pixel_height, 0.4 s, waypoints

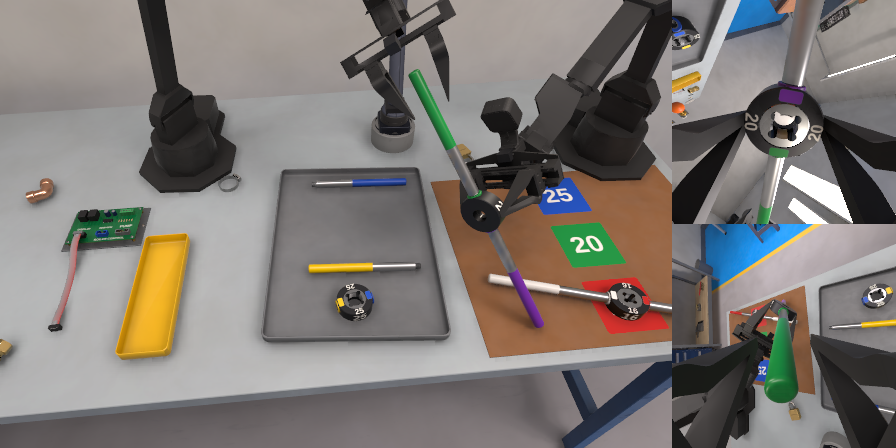R 115 329 510, 49 77 -42, -85 52 -5, 48. L 204 461 437, -62 -2 -78, 67 -53 -52, 59. Camera 647, -2 75 67, 100 2 0

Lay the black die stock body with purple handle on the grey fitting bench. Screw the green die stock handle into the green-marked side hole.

R425102317452426543485 L482207186500500499490
